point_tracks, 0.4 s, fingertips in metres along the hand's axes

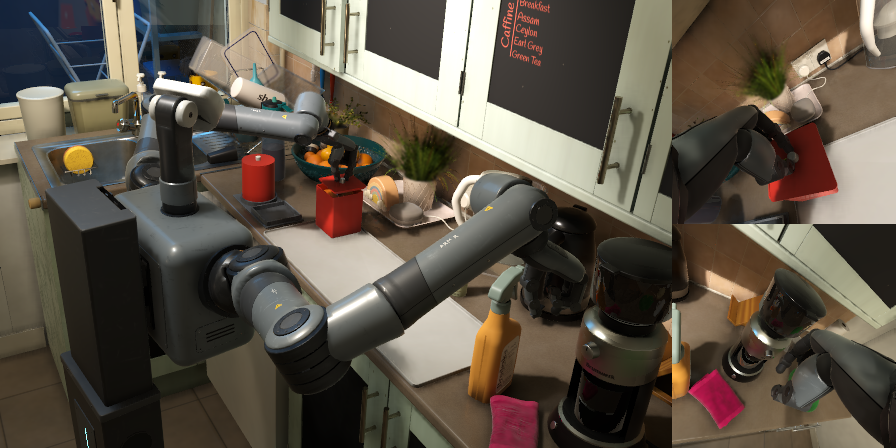R 330 133 1118, -4 89 45, 100 1 5, 8, tips 17 29 123, 25 63 125, 6 44 75, -13 41 66. L 16 -129 1897, -4 89 45, -74 27 -61, 1, tips 15 -33 123, 24 -55 125, 6 -45 63, -14 -43 56. Base. Camera 1826, 4 -89 -45
0: (560.7, 240.5, 1.064)
1: (538.2, 308.3, 1.117)
2: (555.7, 308.4, 1.119)
3 thumb: (0.017, 0.029, 0.123)
4 index: (0.025, 0.063, 0.125)
5 middle: (0.006, 0.044, 0.075)
6 ring: (-0.013, 0.041, 0.066)
10: (343.2, 131.1, 1.843)
11: (338.2, 175.2, 1.890)
12: (344.1, 173.4, 1.903)
13 thumb: (0.015, -0.033, 0.123)
14 index: (0.024, -0.055, 0.125)
15 middle: (0.006, -0.045, 0.063)
16 ring: (-0.014, -0.043, 0.056)
base: (0.000, 0.000, 0.000)

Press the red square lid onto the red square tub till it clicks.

0: (560.8, 240.6, 1.064)
1: (538.4, 308.4, 1.117)
2: (555.8, 308.5, 1.119)
5 middle: (0.006, 0.044, 0.074)
10: (341.0, 129.8, 1.873)
11: (336.2, 173.1, 1.921)
12: (341.9, 171.3, 1.934)
13 thumb: (0.019, -0.038, 0.122)
14 index: (0.024, -0.050, 0.123)
